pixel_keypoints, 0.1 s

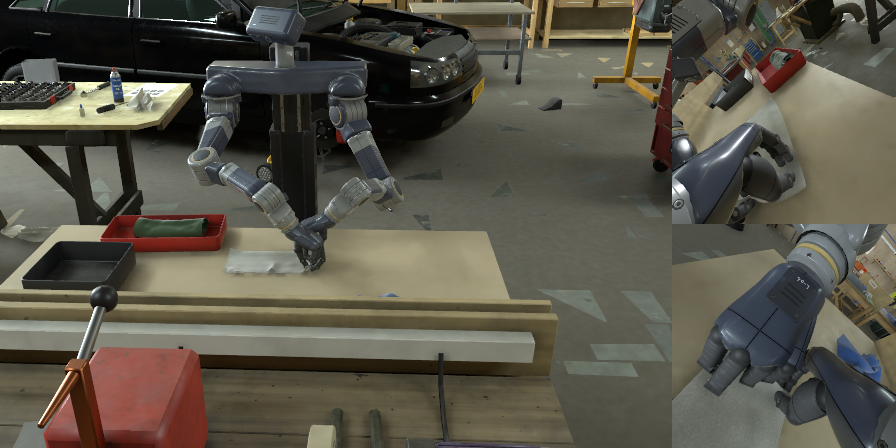R -78 118 1886, -4 90 43, 100 6 -3, 2, tips 16 40 121, 23 58 124, 6 57 124, -10 40 60, -21 40 54. L -75 79 1967, -9 90 43, 99 11 -1, 12, tips 15 -34 123, 23 -61 126, 6 -62 125, -10 -40 66, -21 -39 60. Base. Camera 1744, -1 -90 -43

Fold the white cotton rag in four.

R473504500470560500475560500t501509498i499493498m500493498r499500497l500501498 L477484500481540500468538500t500508502i500500500m500500500r500500500l500500500 B500500500
